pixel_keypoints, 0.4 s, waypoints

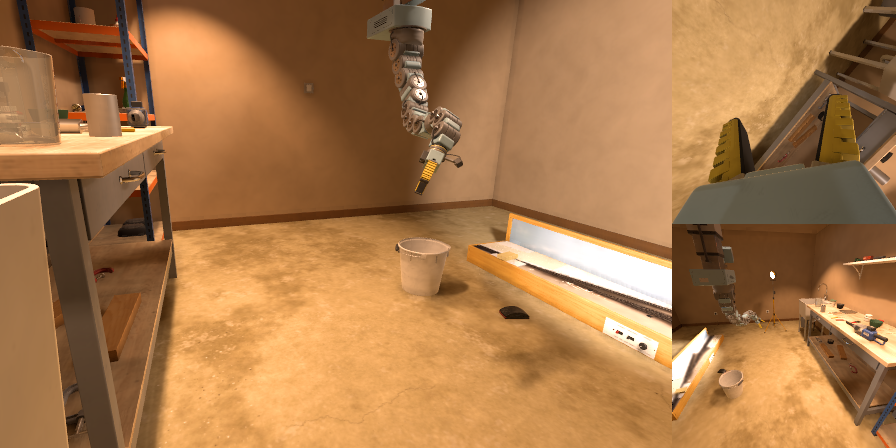R 294 -124 1264, -45 88 -19, -7 -24 -97, 92. Base. Camera 929, 2 -96 -27

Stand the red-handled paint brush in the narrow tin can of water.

R570364448559421450547397461
